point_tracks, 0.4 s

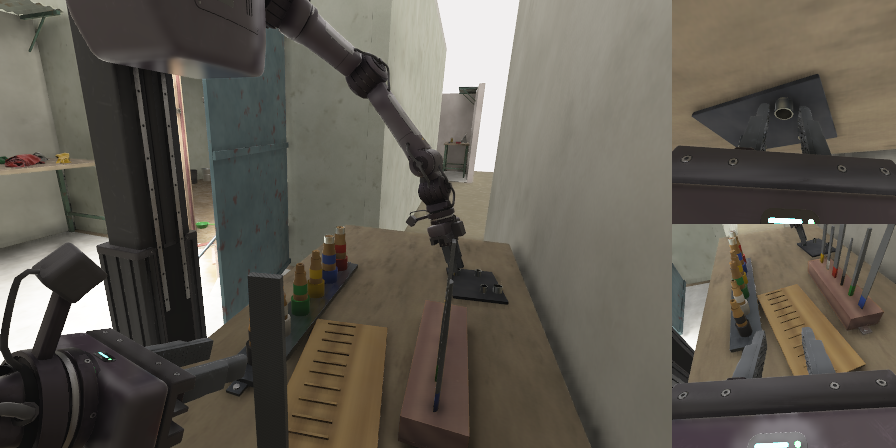R -116 131 323, 46 14 88, 86 16 -48, 38. L 318 111 883, 28 96 2, 65 -20 74, 31. Base. Camera 379, 2 -96 -28
0: (72.7, 396.9, 0.218)
1: (195.2, 348.0, 0.337)
2: (236.3, 369.0, 0.309)
10: (442.4, 221.3, 0.882)
11: (458.5, 262.0, 0.902)
12: (451.3, 267.6, 0.865)
base: (0.000, 0.000, 0.000)

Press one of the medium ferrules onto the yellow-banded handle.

0: (72.8, 396.9, 0.218)
1: (195.2, 348.0, 0.337)
2: (236.4, 369.0, 0.309)
10: (442.0, 224.3, 0.884)
11: (458.1, 264.7, 0.905)
12: (450.9, 270.5, 0.868)
